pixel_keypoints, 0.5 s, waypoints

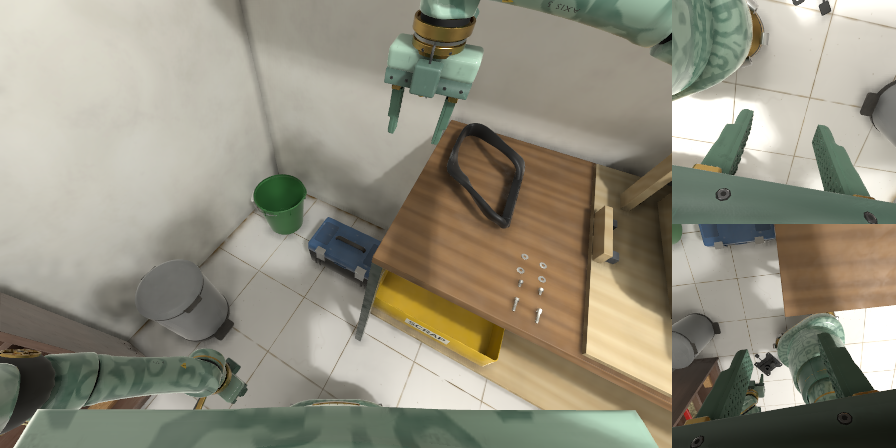R 126 -151 444, 0 59 81, 92 32 -23, 60. L -273 427 743, 1 58 81, -84 -43 32, 56. Base. Head 0 54. Camera 1388, 0 -58 -81

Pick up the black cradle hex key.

R599234495553348499602367498 L382728501388724500408749501 B498481316
